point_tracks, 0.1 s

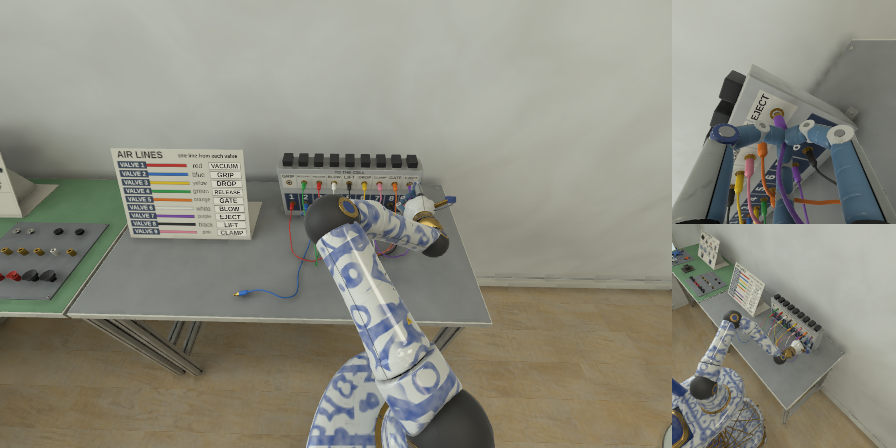R 244 -100 881, 1 -58 81, -1 81 58, 0, tips 0 -6 132, 5 5 133, -7 5 132. Base. Head 0 48. Camera 1594, 0 -67 -74
0: (419.6, 212.5, 0.783)
1: (411.2, 189.3, 0.875)
2: (410.1, 194.8, 0.887)
3: (0.000, -0.006, 0.132)
4: (0.005, 0.005, 0.133)
5: (-0.007, 0.005, 0.132)
base: (0.000, 0.000, 0.000)
head: (0.000, 0.836)

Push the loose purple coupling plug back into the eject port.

0: (418.3, 209.6, 0.792)
1: (410.9, 183.1, 0.875)
2: (408.4, 196.0, 0.903)
3: (0.000, 0.016, 0.111)
4: (-0.023, -0.013, 0.099)
5: (0.022, -0.012, 0.100)
